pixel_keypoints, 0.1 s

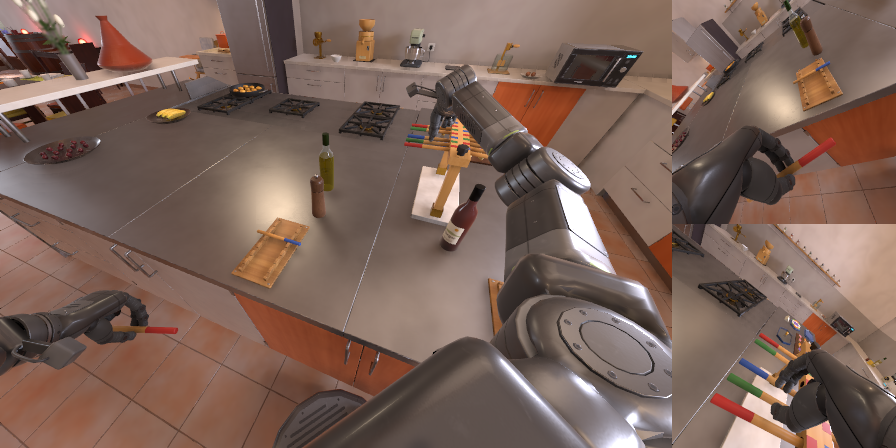R 325 -302 753, 6 56 82, 39 -77 50, 20, tips 15 29 125, 24 64 126, 6 64 126, -10 40 66, -21 39 59. L -404 208 446, 0 71 71, -4 71 -71, 7, tips 15 -36 124, 24 -58 125, 6 -58 125, -10 -43 55, -22 -42 51. Base. Head -28 45. Camera 604, 0 -71 -71

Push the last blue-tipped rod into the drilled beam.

R601296455588361461591350462t500500500i500500500m500499500r500500500l500500500 L251612500294662506302647494t501489497i500506498m499506497r500501501l500500500 B500500500 E500500
